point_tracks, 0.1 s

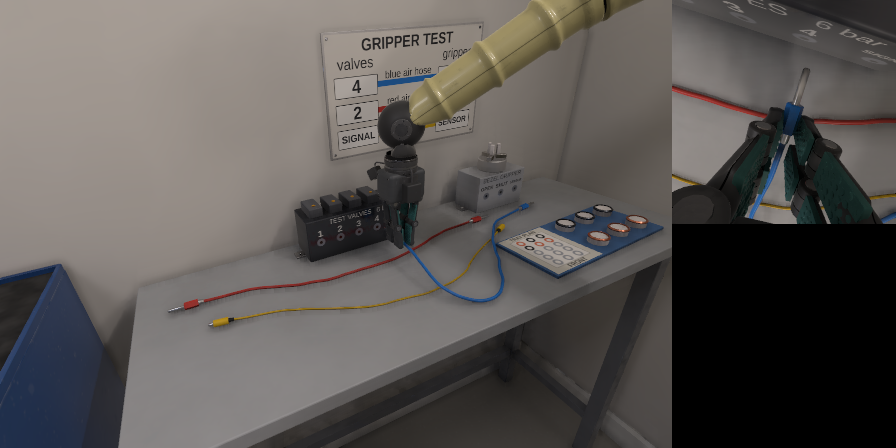R 137 23 752, 7 89 45, 91 -24 33, 13. Base. Camera 1311, -8 -89 -45
0: (399.9, 180.6, 0.698)
1: (392.7, 235.7, 0.746)
2: (406.0, 231.8, 0.757)
base: (0.000, 0.000, 0.000)

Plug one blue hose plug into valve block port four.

0: (396.2, 181.4, 0.702)
1: (391.9, 235.4, 0.753)
2: (399.9, 233.0, 0.759)
